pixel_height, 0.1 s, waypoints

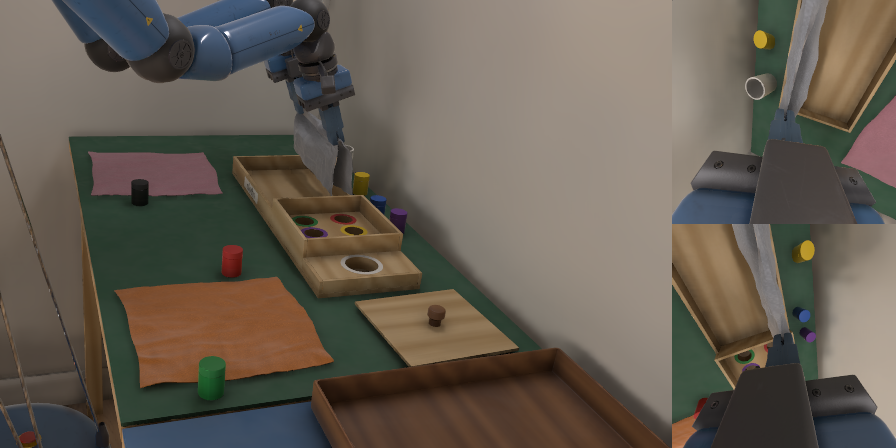R 42 407 1359, 31 94 12, 88 -34 33, 2. L -29 405 1546, 32 94 12, -88 34 -33, 2. Base. Camera 563, 4 39 92, 99 -11 0

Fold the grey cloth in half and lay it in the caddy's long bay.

R351136155500501500499 L316105158500501500498 B500500500
